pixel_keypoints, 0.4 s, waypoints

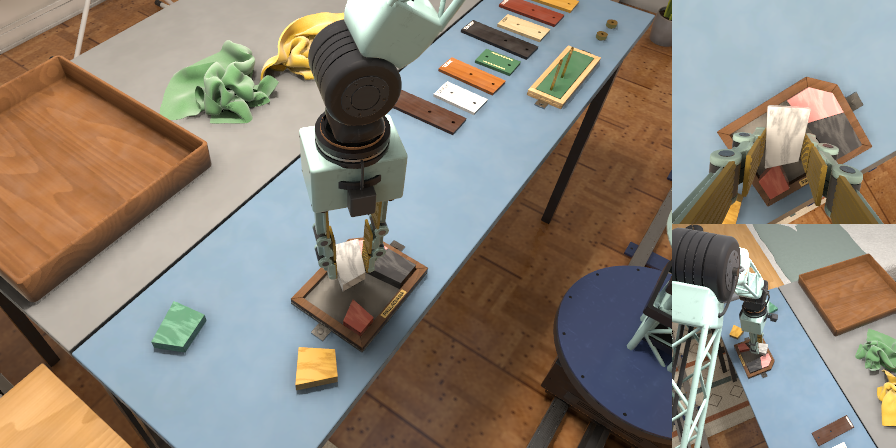R 21 52 889, 1 64 77, 97 -18 14, 45. Camera 799, 0 -64 -77

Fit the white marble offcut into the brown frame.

R500505479485599470513565491
